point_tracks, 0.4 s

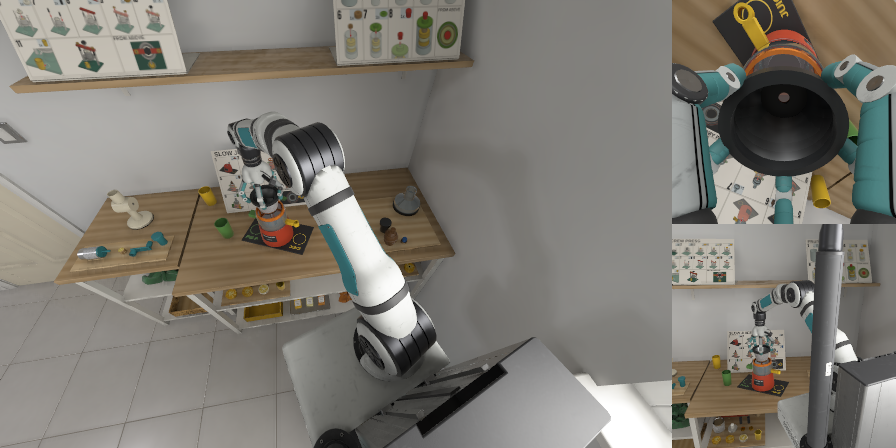R -275 -113 883, 0 62 78, -99 -12 10, 104, tips 0 -62 147, 59 -20 147, 36 47 147, -35 47 146, -57 -20 147. Base. Camera 1647, 0 -62 -78
0: (254.6, 168.1, 0.788)
1: (278.8, 195.2, 0.876)
2: (247.9, 191.7, 0.889)
3: (0.000, -0.062, 0.147)
4: (0.059, -0.020, 0.147)
5: (0.036, 0.047, 0.147)
6: (-0.035, 0.047, 0.146)
7: (-0.057, -0.020, 0.147)
base: (0.000, 0.000, 0.000)

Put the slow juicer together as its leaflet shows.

0: (256.5, 173.4, 0.807)
1: (278.1, 199.2, 0.896)
2: (251.3, 196.0, 0.906)
3: (0.000, -0.048, 0.146)
4: (0.034, -0.012, 0.144)
5: (0.022, 0.029, 0.144)
6: (-0.020, 0.027, 0.143)
7: (-0.033, -0.012, 0.143)
